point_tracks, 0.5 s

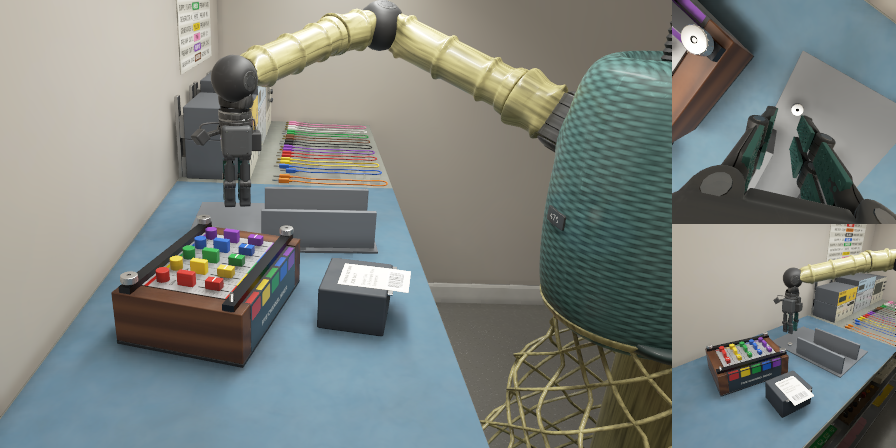R -202 -60 1154, -5 93 37, -23 -37 90, 29. Base. Camera 511, 4 -92 -38
0: (234.7, 135.5, 1.109)
1: (236.8, 197.5, 1.132)
2: (235.0, 189.7, 1.176)
base: (0.000, 0.000, 0.000)

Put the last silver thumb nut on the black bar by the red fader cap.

0: (229.5, 165.9, 1.154)
1: (234.6, 224.7, 1.179)
2: (227.3, 216.7, 1.219)
